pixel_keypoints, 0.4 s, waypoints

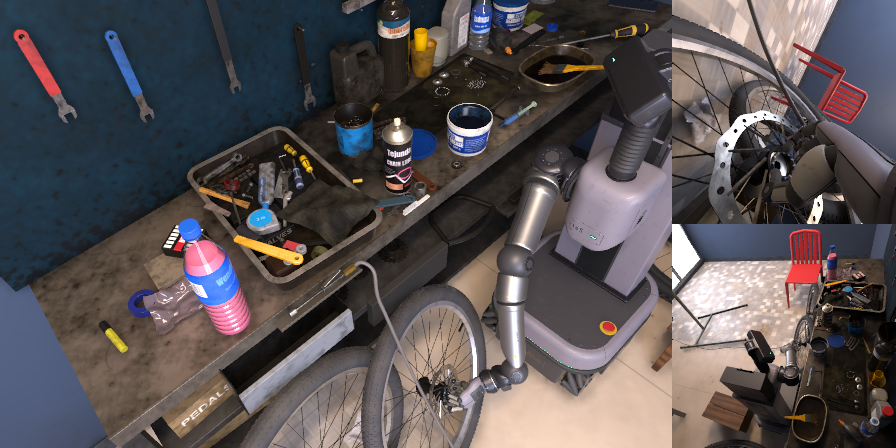R 305 473 1418, -71 6 70, -48 68 -55, 17, tips 13 19 91, 14 59 92, 5 38 52, -9 37 47. Camera 1683, -10 -66 -74

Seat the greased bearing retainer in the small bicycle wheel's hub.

R646764500609746497605757503t500508497i502487494m500500501r500500500
